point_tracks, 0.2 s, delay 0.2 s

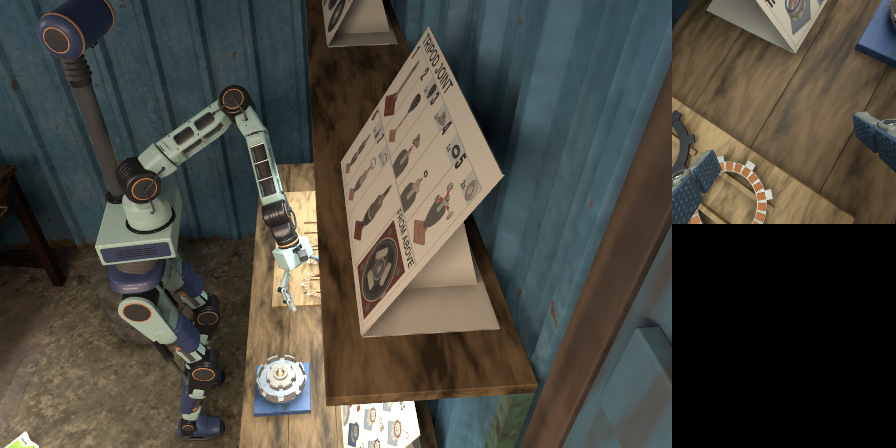R -73 214 1650, 33 87 37, -67 49 -55, 138. Base. Camera 2135, -2 -76 -65
0: (296.0, 260.9, 1.605)
1: (328.3, 280.2, 1.693)
2: (291.4, 310.2, 1.606)
base: (0.000, 0.000, 0.000)

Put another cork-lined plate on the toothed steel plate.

0: (306.3, 244.6, 1.686)
1: (336.7, 264.0, 1.774)
2: (301.6, 291.4, 1.687)
